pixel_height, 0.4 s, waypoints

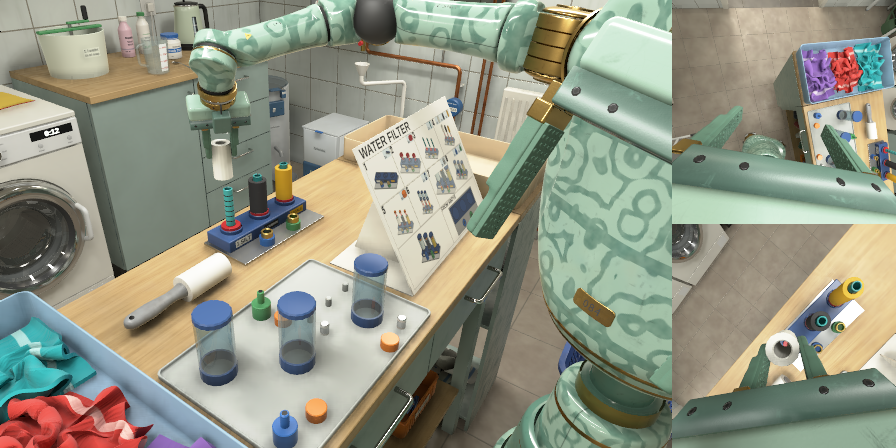R -220 387 937, -10 95 31, 94 -1 33, 38. L 129 155 210, -41 91 -11, -52 -13 85, 110. Base. Camera 598, 1 51 86, 100 -3 0

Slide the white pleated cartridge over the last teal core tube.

R224159200499500500494 L571280443 B500500500
